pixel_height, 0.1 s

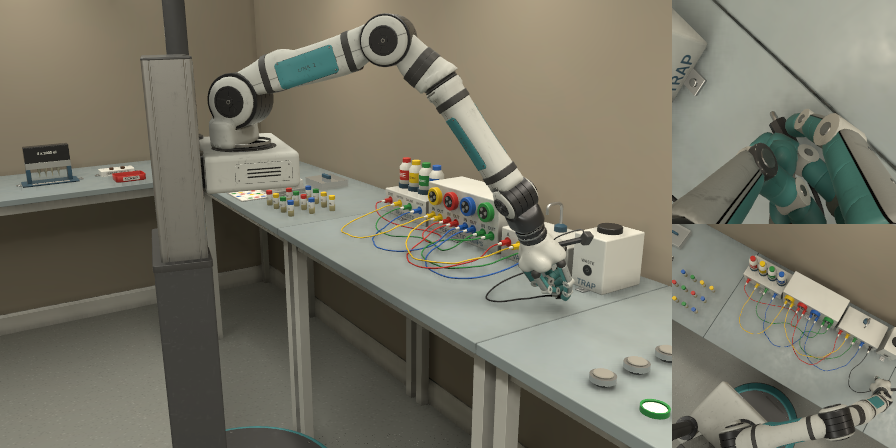R 466 541 1328, 45 88 14, -86 47 -19, 17, tips 0 29 93, 14 -3 149, -2 -7 133, 7 -12 113, -13 -3 149. Base. Camera 578, -1 27 96, 100 3 0

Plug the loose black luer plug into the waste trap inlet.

R559288035502482496501t500498504i498500498m499500499r503498494l503500499 B500500500
